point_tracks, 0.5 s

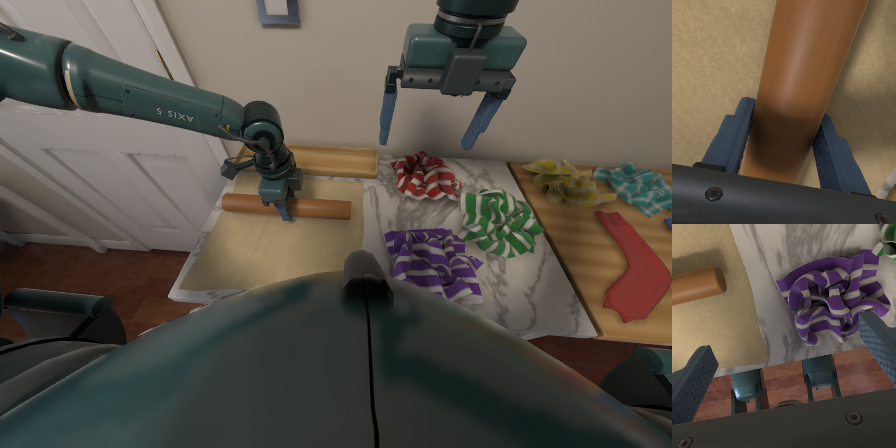R 131 -127 326, 0 58 81, 100 8 -6, 110. L -112 -40 530, 2 54 84, 8 -84 53, 44. Base. Head 6 54. Camera 1288, 0 -58 -81
0: (463.9, 30.1, 0.228)
1: (380.2, 133.3, 0.329)
2: (471.3, 138.5, 0.322)
10: (275.0, 168.4, 0.429)
11: (290.1, 195.4, 0.548)
12: (284.9, 217.2, 0.513)
base: (0.000, 0.000, 0.000)
head: (0.098, 0.951)

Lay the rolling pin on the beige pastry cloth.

0: (464.2, 30.2, 0.228)
1: (380.4, 133.4, 0.329)
2: (471.5, 138.6, 0.322)
10: (275.8, 173.2, 0.436)
11: (290.3, 200.0, 0.553)
12: (285.7, 219.2, 0.522)
head: (0.099, 0.949)
